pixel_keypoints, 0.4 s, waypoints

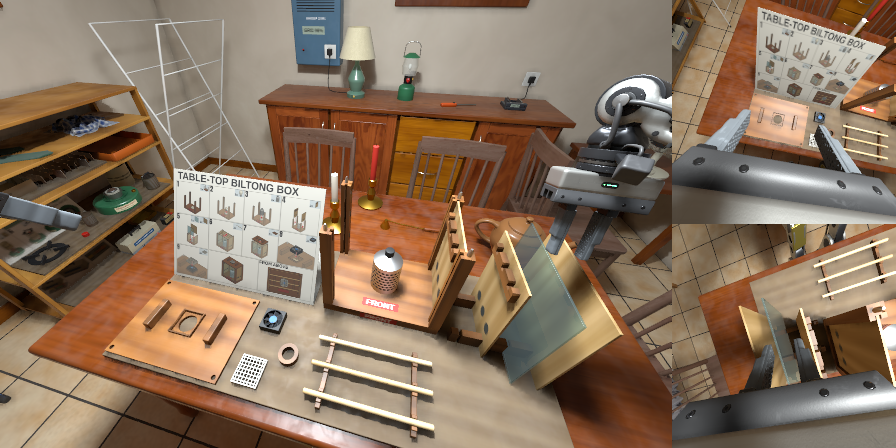R 369 39 407, -9 93 36, -95 -19 26, 29. L -383 -11 325, 13 26 96, 98 14 -17, 90. Base. Camera 609, 0 -76 -65

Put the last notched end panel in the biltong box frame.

R764422500 L088422500 B502500519
